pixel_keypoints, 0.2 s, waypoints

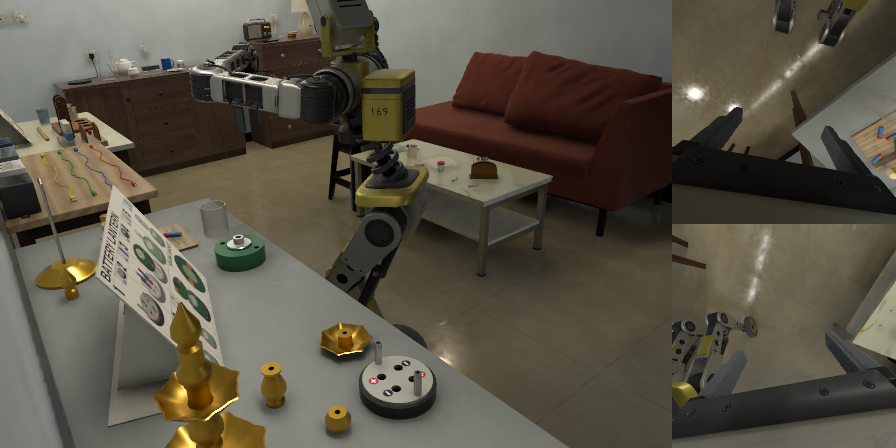R 130 -525 1999, 6 91 41, 36 -40 85, 110. L -265 -318 1680, 6 91 40, -36 40 -85, 110. Base. Camera 614, -6 -91 -41

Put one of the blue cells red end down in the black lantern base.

R532242500528296500538287500 L411291500406356500425342500 B501500504
